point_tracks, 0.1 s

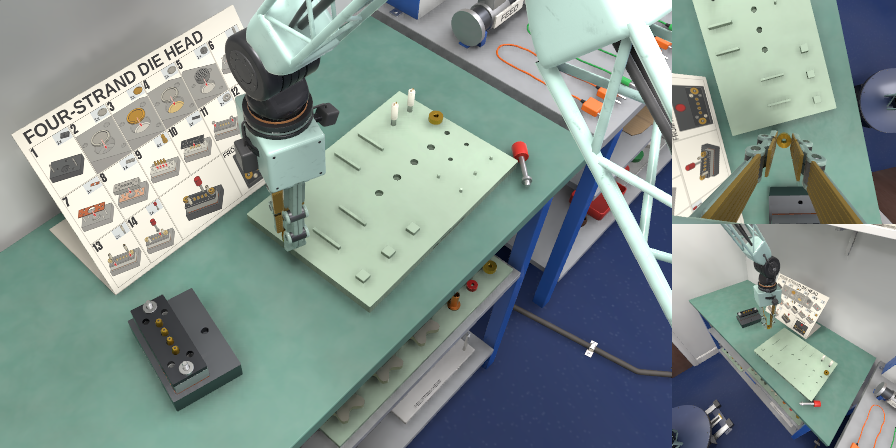R -72 6 1161, 1 61 79, 42 72 -55, 27. Camera 1041, 0 -61 -79
0: (283.5, 175.2, 1.066)
1: (282.6, 215.9, 1.174)
2: (294.5, 237.7, 1.148)

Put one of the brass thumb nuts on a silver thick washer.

0: (246.1, 186.6, 1.044)
1: (250.2, 233.8, 1.144)
2: (257.1, 242.6, 1.134)
